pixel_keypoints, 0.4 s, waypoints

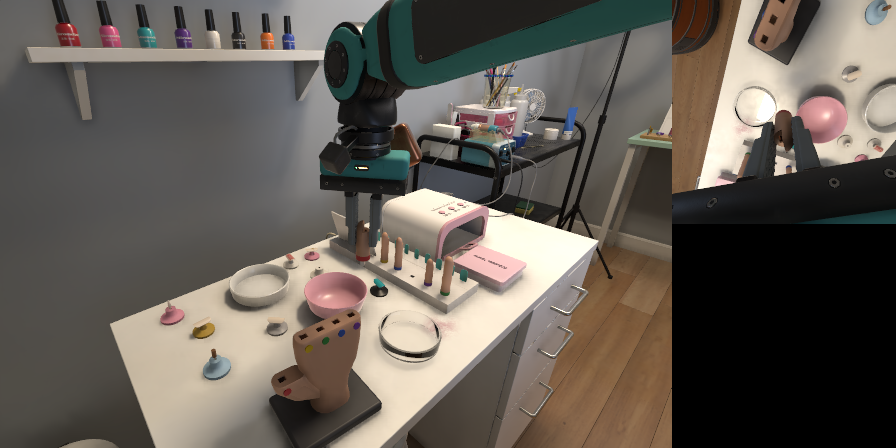R 39 17 498, 1 91 42, -97 -10 23, 18. Camera 435, -1 -91 -42

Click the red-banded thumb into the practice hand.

R459422225472581250460572264
